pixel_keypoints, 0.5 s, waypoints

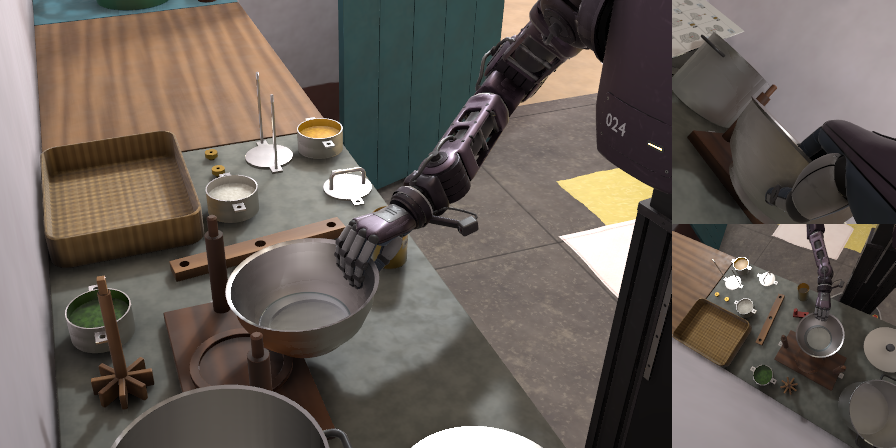R 33 79 1122, -41 90 13, -62 -17 -76, 0, tips 13 33 104, 16 44 104, 4 41 105, -10 41 102, -23 50 91. Base. Camera 782, -1 -84 -55

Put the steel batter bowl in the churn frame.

R530481488497600487489598487t501527486i500489495m500490494r500499499l500500500
